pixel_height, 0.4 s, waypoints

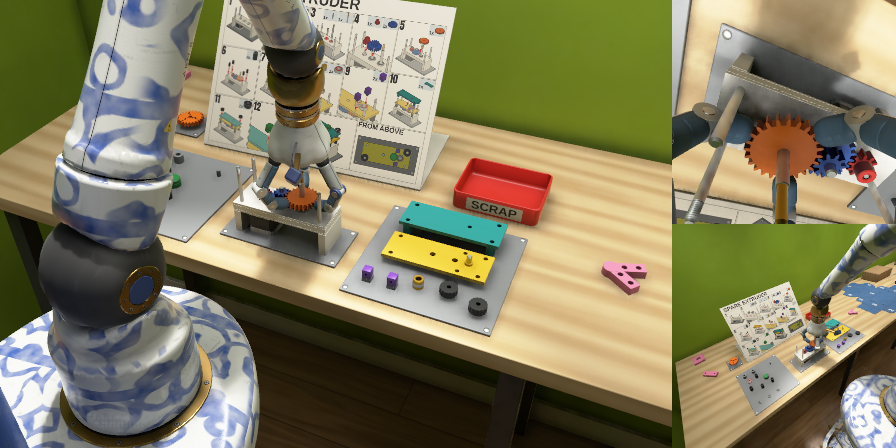R -59 627 857, -1 100 6, -85 -4 53, 45, tips 0 -31 134, 26 15 133, -26 16 133. Base. Camera 694, -1 62 79, 100 1 0

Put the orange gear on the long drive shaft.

R301202065500500500486t500507497i488495494m511495495 B500500500
